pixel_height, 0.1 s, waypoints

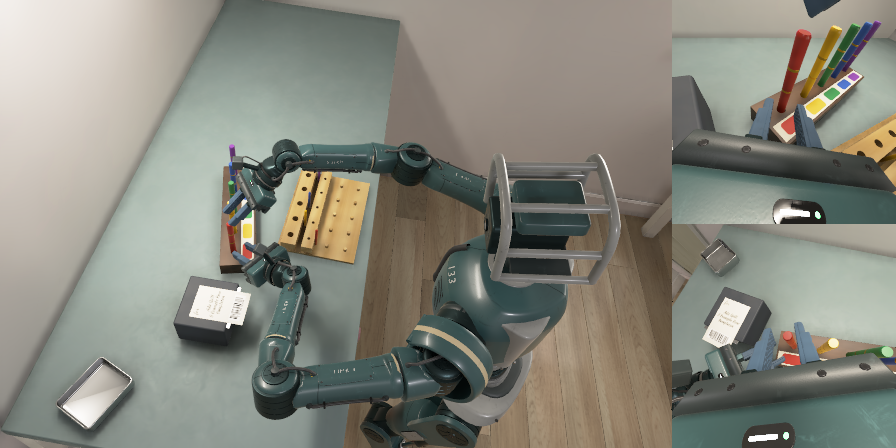R -182 1021 787, -63 71 -31, -44 0 90, 30. L -158 1127 755, -68 37 63, 68 0 73, 30. Base. Camera 1219, 6 80 60, 100 -7 0

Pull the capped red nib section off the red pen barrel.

R229214199500499501500 L242250092500500500501 B500501500
